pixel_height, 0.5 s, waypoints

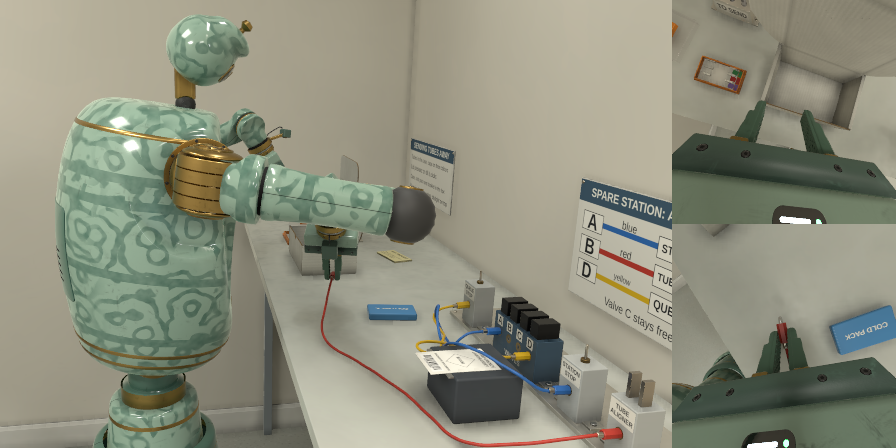R 6 423 1312, 4 91 40, 99 0 -11, 12. L -129 312 1708, 49 85 17, 32 1 -95, 50. Base. Camera 506, 1 23 97, 100 -3 0

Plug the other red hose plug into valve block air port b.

R369262142500563500488 L285189194 B500500500
